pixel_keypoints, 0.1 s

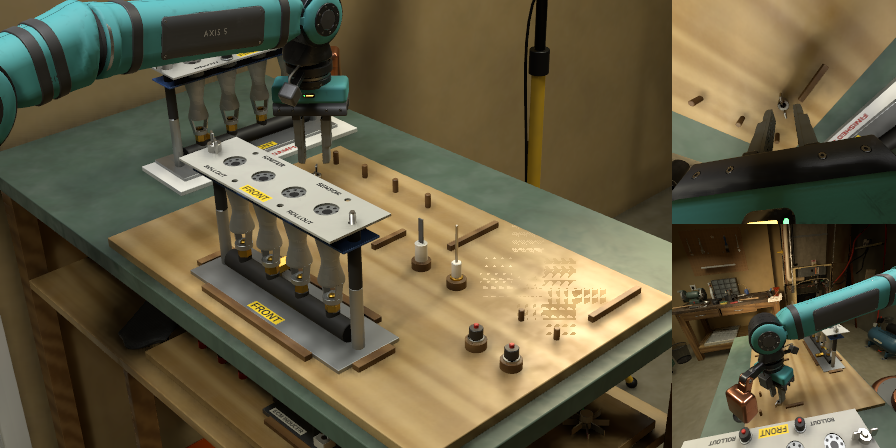R -33 -108 1639, 4 87 48, -99 -1 10, 26. Camera 1608, -5 -87 -48

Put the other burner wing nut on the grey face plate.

R474297503492406502464405503
